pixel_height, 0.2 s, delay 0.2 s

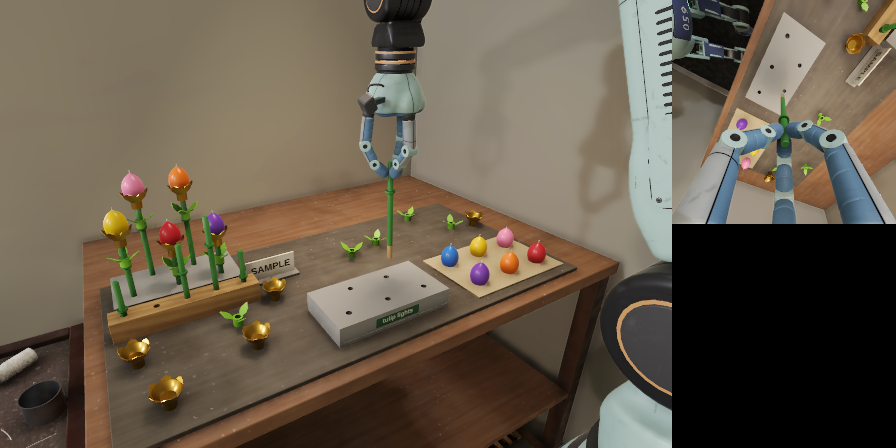R 86 202 663, 0 100 1, -49 -1 87, 4, tips 0 -9 145, 9 5 146, -9 5 146. Base. Camera 452, -1 41 91, 100 2 0

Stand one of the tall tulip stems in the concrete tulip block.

R386186217500500500496t500509495i487493492m514494492
